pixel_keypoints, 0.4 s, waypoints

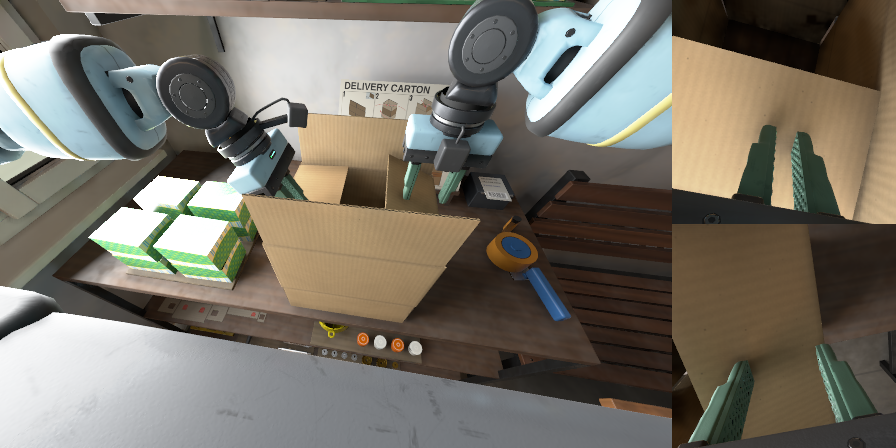R 154 -53 385, 0 64 77, 99 12 -10, 50. L -61 -28 396, 47 61 63, -15 76 -63, 14. Base. Head 9 50. Camera 584, 0 -64 -77

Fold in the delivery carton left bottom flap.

R628277389570404418619410415 L418395509462485513466469504 B500500500
